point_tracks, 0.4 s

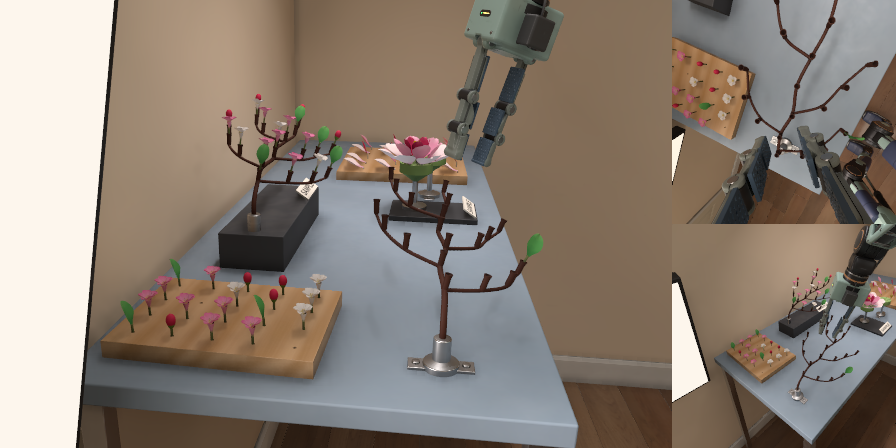R 173 -101 801, -28 93 23, 84 13 52, 36. Base. Camera 401, 1 -95 -31
0: (503.6, 50.2, 0.774)
1: (454.7, 139.6, 0.787)
2: (486.7, 148.1, 0.816)
base: (0.000, 0.000, 0.000)

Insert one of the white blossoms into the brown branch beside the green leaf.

0: (426.9, 62.3, 0.784)
1: (391.9, 155.6, 0.792)
2: (418.4, 157.4, 0.832)
